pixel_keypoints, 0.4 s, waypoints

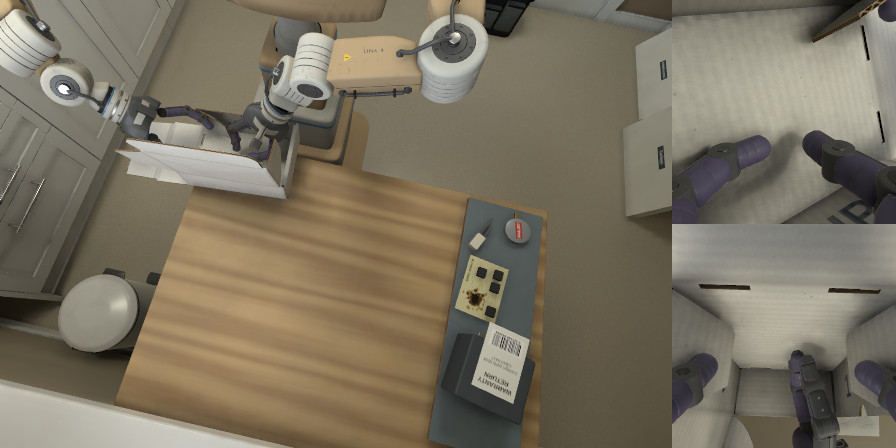R -293 -168 731, 70 32 64, 17 -94 29, 87, tips 0 -51 146, 0 53 146. L -203 -164 764, -57 35 74, -80 -45 -40, 20, tips 0 20 146, 0 -16 144. Base. Camera 1547, 5 -28 -96

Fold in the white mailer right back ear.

R316341501366420500381351502t500499500i500501500 L434350518395380505429409528t500500500i500456504 B500500500
